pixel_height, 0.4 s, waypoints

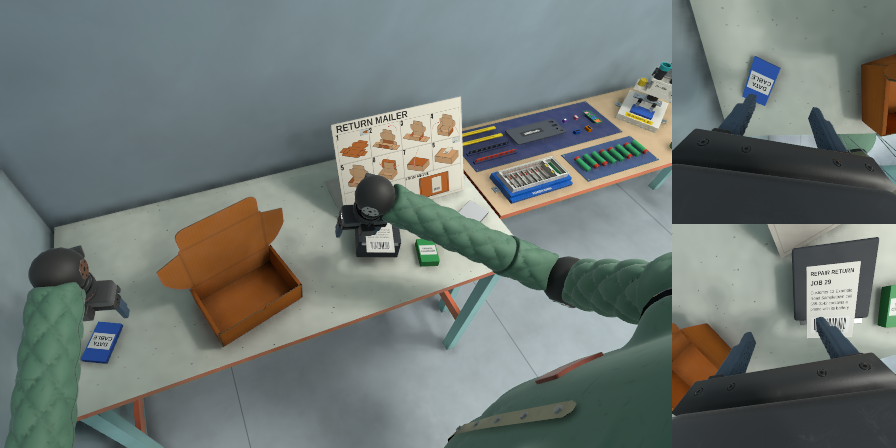R 85 870 666, -11 96 26, 98 7 17, 85. L -475 863 417, -4 99 10, 99 3 12, 74. Base. Camera 1007, 3 78 62, 100 -4 0

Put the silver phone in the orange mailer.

R389217147491526500500 L088324101487521497500 B500500500
